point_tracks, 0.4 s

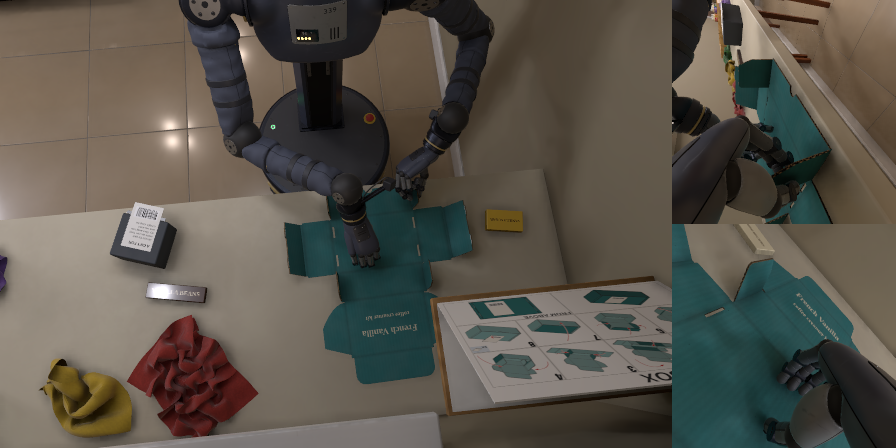R 78 58 1286, 0 25 97, 38 90 -23, 40, tips 15 20 124, 21 75 125, 4 74 125, -13 75 122, -27 77 109. L 200 -78 1291, 14 83 54, 99 -17 0, 6, tips 15 -34 124, 24 -54 126, 6 -57 125, -10 -40 66, -21 -39 60. Base. Camera 1279, 0 -24 -97
0: (368.2, 234.9, 1.170)
1: (360.7, 234.8, 1.293)
2: (369.9, 255.9, 1.279)
3: (0.015, 0.020, 0.124)
4: (0.021, 0.075, 0.125)
5: (0.004, 0.074, 0.125)
6: (-0.013, 0.075, 0.122)
7: (-0.027, 0.077, 0.109)
10: (409.1, 150.8, 1.227)
11: (416.9, 191.9, 1.291)
12: (407.0, 193.6, 1.291)
13: (0.015, -0.034, 0.124)
14: (0.024, -0.054, 0.126)
15: (0.006, -0.057, 0.125)
16: (-0.010, -0.040, 0.066)
17: (-0.021, -0.039, 0.060)
base: (0.000, 0.000, 0.000)

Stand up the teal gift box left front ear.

0: (367.7, 235.5, 1.179)
1: (360.0, 234.9, 1.302)
2: (369.4, 256.4, 1.288)
3: (0.017, 0.017, 0.125)
4: (0.021, 0.075, 0.126)
5: (0.004, 0.075, 0.125)
7: (-0.028, 0.077, 0.110)
10: (413.9, 163.6, 1.190)
11: (417.6, 197.5, 1.280)
12: (409.9, 198.8, 1.280)
13: (0.016, -0.044, 0.121)
14: (0.023, -0.047, 0.123)
15: (0.006, -0.051, 0.123)
17: (-0.021, -0.039, 0.059)
